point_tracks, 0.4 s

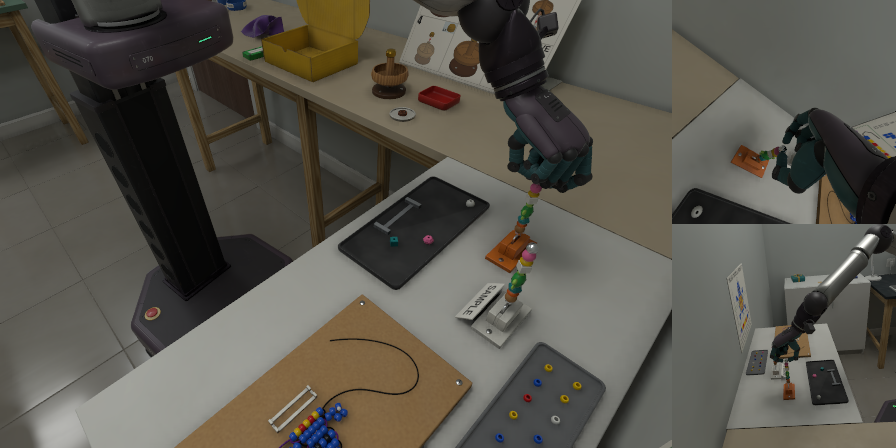R 276 -52 540, 4 73 68, 68 48 -55, 7, tips 18 31 107, 19 61 108, 6 45 64, -10 41 57, -22 41 52. Camera 477, -4 -73 -68
0: (569.3, 102.9, 0.458)
1: (527.5, 180.9, 0.547)
2: (546.5, 189.5, 0.532)
3: (0.018, 0.031, 0.107)
4: (0.019, 0.061, 0.108)
5: (0.006, 0.045, 0.064)
6: (-0.010, 0.041, 0.057)
7: (-0.022, 0.041, 0.052)

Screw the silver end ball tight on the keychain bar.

0: (568.7, 103.4, 0.459)
1: (527.7, 181.3, 0.548)
2: (545.6, 189.4, 0.534)
3: (0.018, 0.032, 0.107)
4: (0.019, 0.062, 0.108)
5: (0.006, 0.043, 0.072)
6: (-0.010, 0.040, 0.064)
7: (-0.021, 0.040, 0.057)
